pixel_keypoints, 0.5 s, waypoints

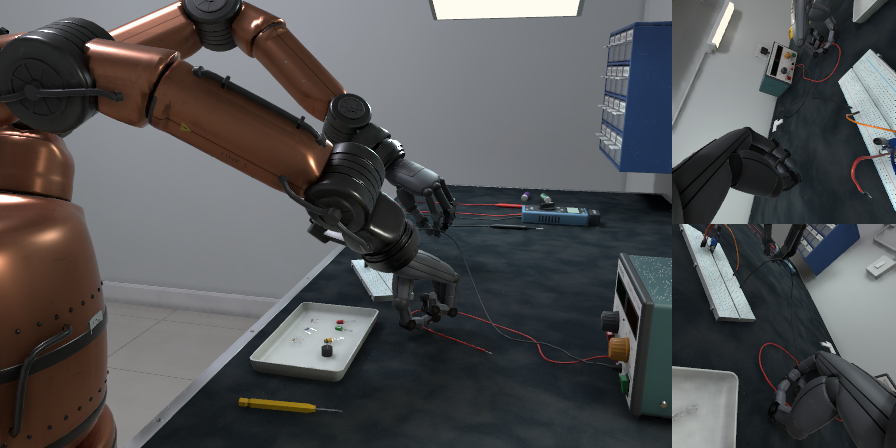R 105 124 739, 5 97 25, 86 -17 47, 0, tips 15 32 90, 16 42 91, 6 37 58, -9 35 51. L 149 7 960, 38 87 30, -65 2 76, 4, tips 13 -31 104, 18 -48 105, 3 -48 105, -11 -48 102. Camera 301, -1 -97 -24

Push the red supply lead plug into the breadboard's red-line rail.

R586498558579640556598635550t500503498i500497498m500500500r500500500 L569400500589506502603505498t500501500i500500500m500500500r500499500
